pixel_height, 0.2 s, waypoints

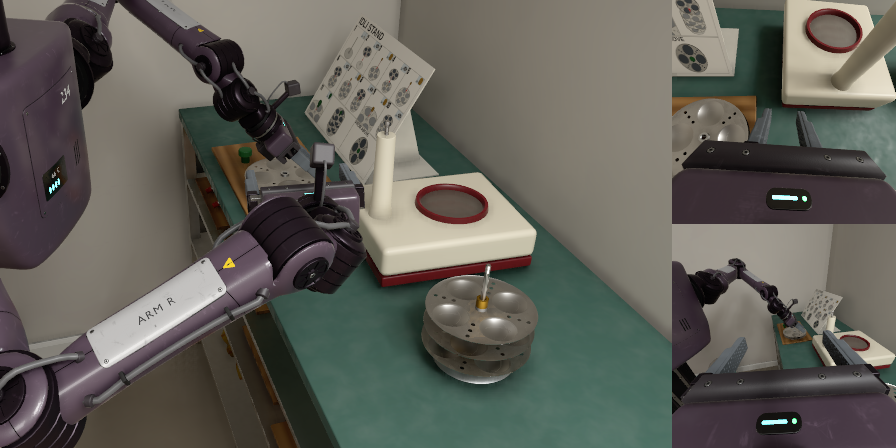R -30 470 879, -18 9 98, 98 -2 18, 110. L -19 697 1353, 68 71 17, 24 0 -97, 36. Base. Camera 837, 2 52 85, 100 -4 0

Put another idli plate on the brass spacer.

R297176368500500500500 L293154119500477500500 B500500500
